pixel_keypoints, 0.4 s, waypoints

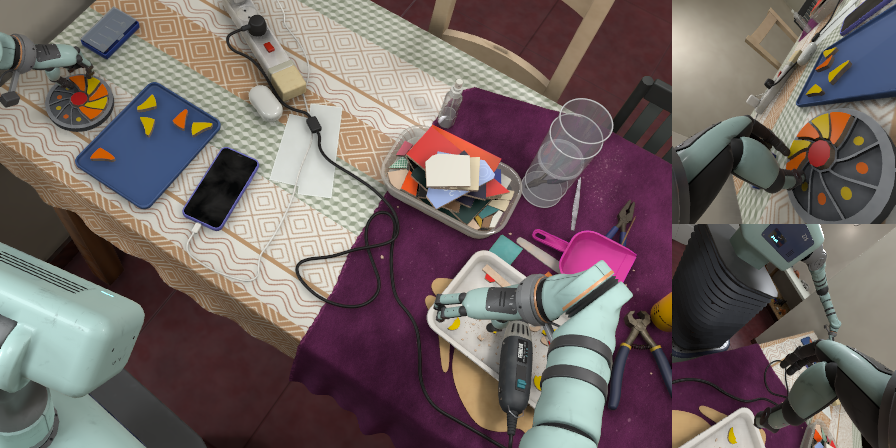R 184 136 1043, -16 35 92, -96 -26 -6, 61, tips 12 3 105, 18 76 105, 3 76 105. L -470 -265 1354, 7 29 95, -87 48 -8, 14, tips 14 -21 105, 13 -58 105, 5 -37 56. Base. Camera 1155, 7 -44 -90

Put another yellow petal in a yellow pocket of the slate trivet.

R659609500658654500600631500t500500500i499501500m500500500 L215231500236288500251277500t498499499i500501500m500501505 B500500500
